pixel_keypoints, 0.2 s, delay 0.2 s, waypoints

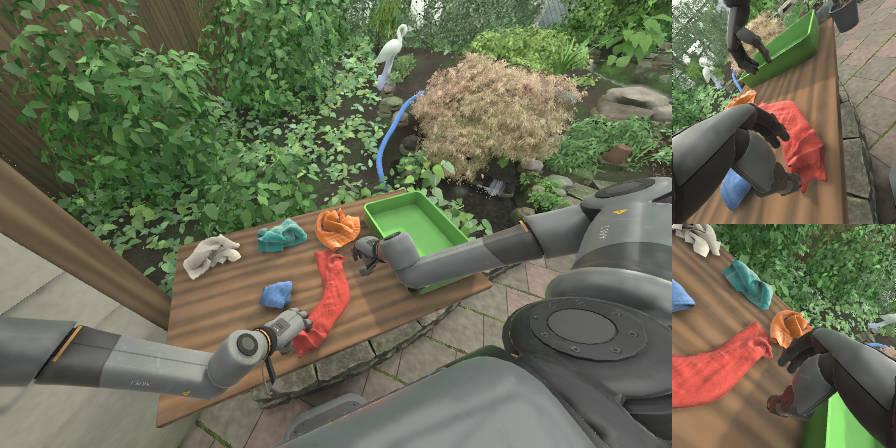R 86 127 719, 0 68 73, -42 -66 62, 45, tips 16 16 124, 26 77 125, 6 78 125, -15 78 121. L -107 311 615, 2 64 77, -58 63 -51, 49, tips 16 -14 123, 27 -80 125, 6 -80 125, -16 -80 121. Base. Camera 747, 0 -68 -73

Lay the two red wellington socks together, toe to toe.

R529522501532571496520544505t500500500i500500500m500499500r500500500 L453649516454683517468654510t500499500i500500500m500501500r500501500 B500500500
